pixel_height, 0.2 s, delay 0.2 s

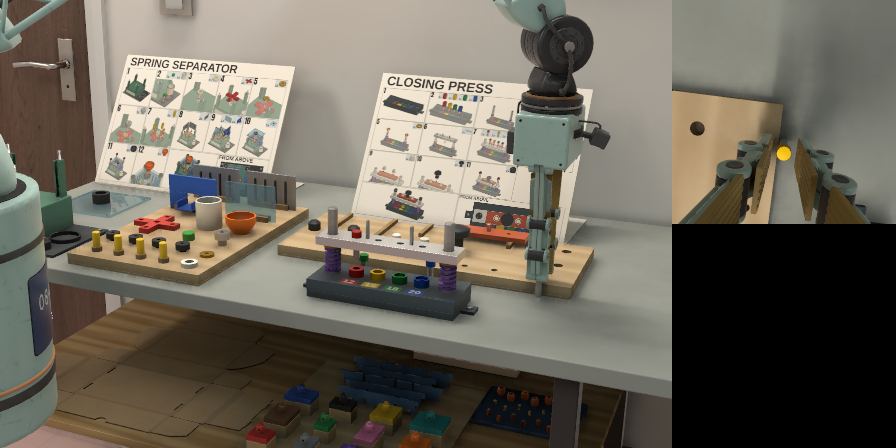R 320 520 1447, 0 100 0, -41 0 -91, 27. Base. Camera 579, 0 30 95, 100 0 0

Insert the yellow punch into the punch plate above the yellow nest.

R540261059500500500481 B500500500
